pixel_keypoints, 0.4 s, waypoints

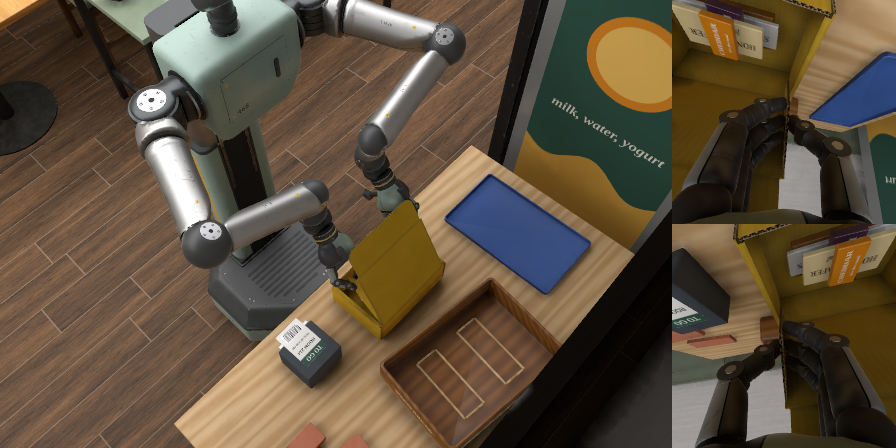R 49 148 1633, 46 78 43, 78 -58 21, 0, tips 0 -9 144, 23 6 146, 0 6 146, -23 6 145. L 198 9 1702, 49 75 43, 60 -66 46, 0, tips 0 10 145, 23 -5 146, 0 -4 146, -23 -4 146. Base. Camera 1646, -5 -52 -85

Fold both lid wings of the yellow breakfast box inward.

R486536528509593518515586518t500519489i500491496m500491496r500491497 L546453530572502519568509520t500480490i500510495m500510495r500508497 B500500500
